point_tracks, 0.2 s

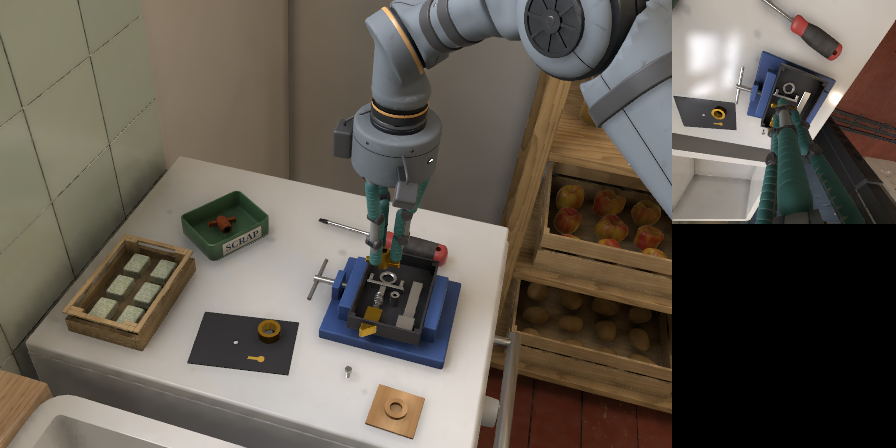R 63 33 886, -3 76 65, 69 -45 56, 16. Camera 714, 4 -75 -66
0: (391.1, 175.0, 0.808)
1: (374.0, 255.0, 0.876)
2: (392.0, 241.9, 0.896)

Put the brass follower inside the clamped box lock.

0: (398.0, 177.3, 0.828)
1: (382.4, 252.8, 0.900)
2: (396.8, 243.7, 0.914)
